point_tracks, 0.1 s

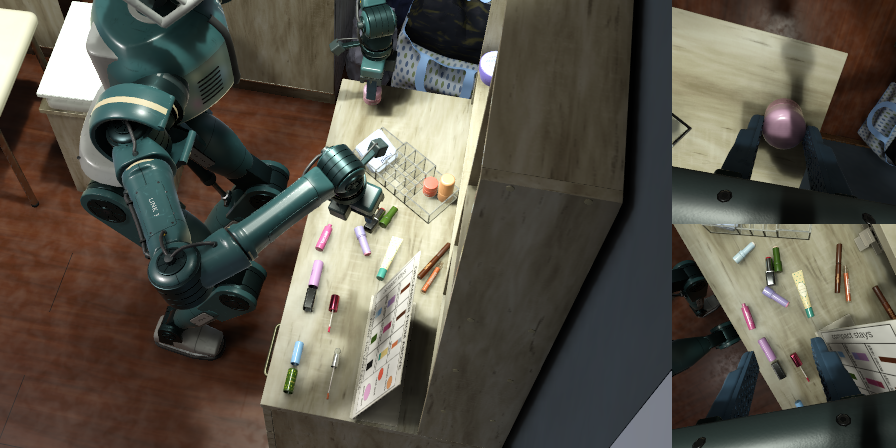R 33 -26 1723, 12 30 95, 88 40 -24, 50. L 82 -306 2140, -2 51 86, 19 -84 50, 38. Base. Camera 1722, 1 -52 -86
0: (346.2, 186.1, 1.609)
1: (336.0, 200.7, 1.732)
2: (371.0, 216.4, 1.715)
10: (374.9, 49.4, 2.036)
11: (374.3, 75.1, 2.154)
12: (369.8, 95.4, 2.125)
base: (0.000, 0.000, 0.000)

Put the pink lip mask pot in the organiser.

0: (346.1, 186.2, 1.610)
1: (336.0, 200.7, 1.732)
2: (371.0, 216.4, 1.715)
10: (378.3, 40.6, 1.995)
11: (375.7, 69.0, 2.111)
12: (374.6, 86.2, 2.086)
